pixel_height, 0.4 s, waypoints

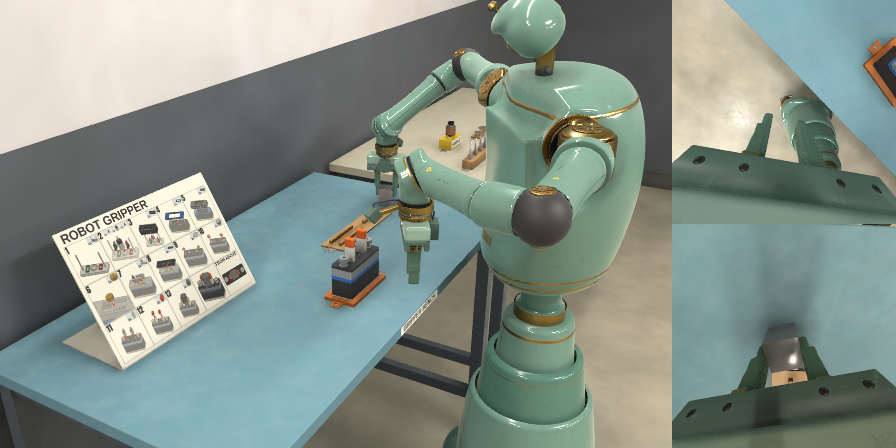R 140 802 2021, 0 100 1, 96 0 -26, 41. L 139 661 1228, -1 100 0, 1 0 100, 32. Base. Camera 845, -1 41 91, 100 2 0

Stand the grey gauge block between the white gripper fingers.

R385187057500500500489 L412272185 B500500500
